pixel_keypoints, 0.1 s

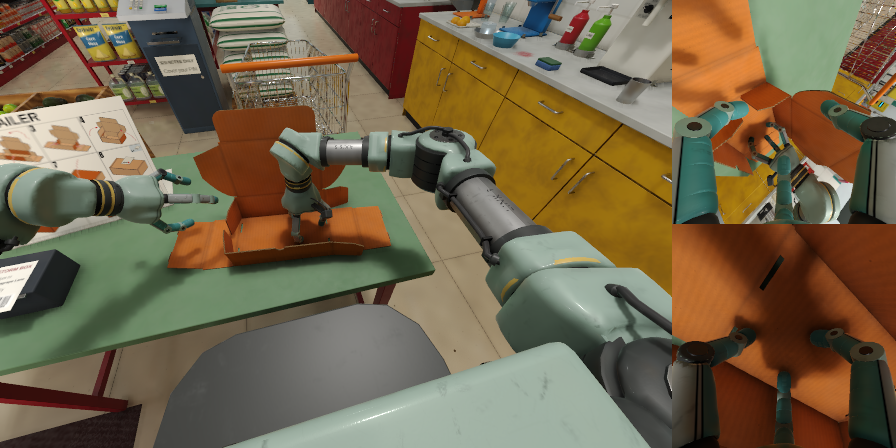R -85 5 685, 0 63 77, -96 22 -18, 66, tips 0 -44 146, 36 21 145, -33 19 145. L -320 -51 561, 40 -5 92, -50 -85 17, 91, tips 0 54 146, 45 -27 146, -47 -27 146. Base. Camera 547, 0 -64 -77

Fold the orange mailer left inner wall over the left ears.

R465460518486501516453512514t500500500i501501501m495503501 L298462504348434504369498501t500500500i501500500m500500500 B500500500
